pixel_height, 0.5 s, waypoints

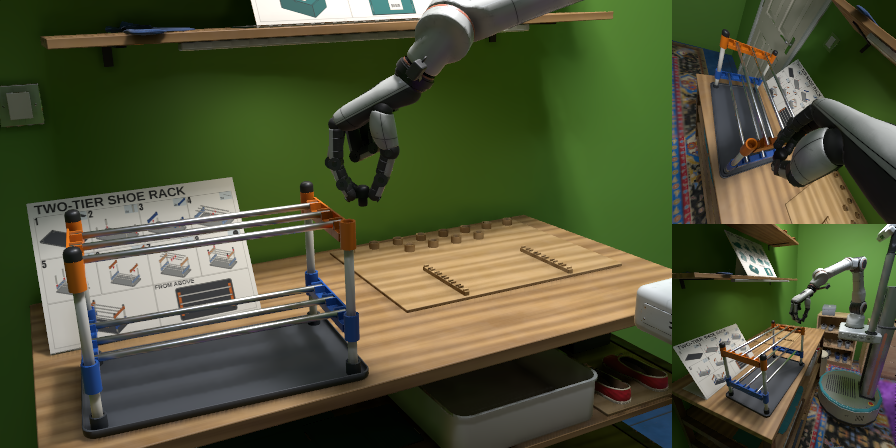R 34 282 1130, -2 100 0, -92 -2 40, 17, tips 21 45 177, 34 84 179, 8 84 178, -15 61 80, -32 60 73. Base. Camera 602, -1 29 96, 100 4 0

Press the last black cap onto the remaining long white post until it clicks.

R346197319499495499485t500508498i499494498m500498499r500500500l501500500 B500500500
